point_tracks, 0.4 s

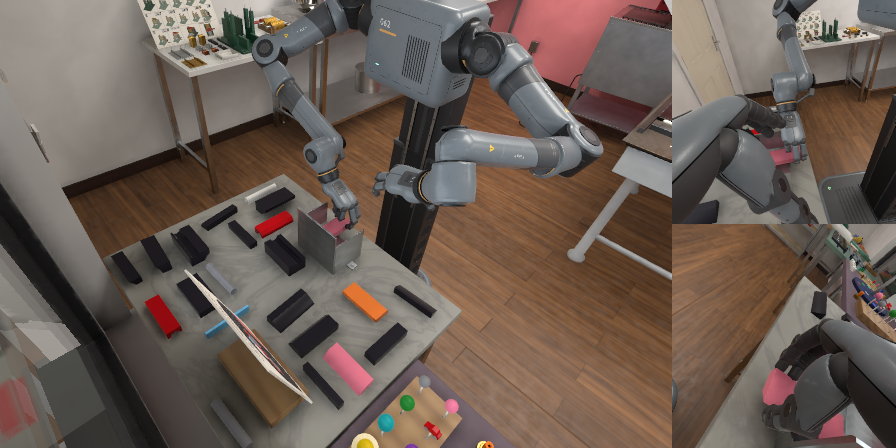R 25 -17 1182, -5 72 69, 68 53 -50, 40, tips 17 17 123, 26 73 125, 6 74 125, -13 42 56. L 162 -70 869, 19 32 93, 80 50 -33, 96, tips 17 13 122, 29 -106 123, 6 -107 125, -18 -107 121. Base. Camera 854, 6 -72 -69
0: (346.0, 186.9, 1.099)
1: (336.5, 212.6, 1.197)
2: (349.9, 222.7, 1.167)
3: (0.017, 0.017, 0.123)
4: (0.026, 0.073, 0.125)
5: (0.006, 0.074, 0.125)
6: (-0.013, 0.042, 0.056)
10: (405.3, 168.4, 0.757)
11: (428.9, 204.5, 0.849)
12: (384.8, 180.5, 0.888)
13: (0.017, 0.013, 0.122)
14: (0.029, -0.106, 0.123)
15: (0.006, -0.107, 0.125)
16: (-0.018, -0.107, 0.121)
base: (0.000, 0.000, 0.000)

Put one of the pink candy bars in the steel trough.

0: (345.4, 189.2, 1.112)
1: (337.3, 216.3, 1.204)
2: (347.2, 223.9, 1.181)
3: (0.020, 0.047, 0.116)
4: (0.025, 0.057, 0.121)
5: (0.006, 0.058, 0.120)
6: (-0.013, 0.042, 0.057)
10: (405.3, 168.3, 0.757)
11: (428.9, 204.5, 0.849)
12: (384.8, 180.4, 0.888)
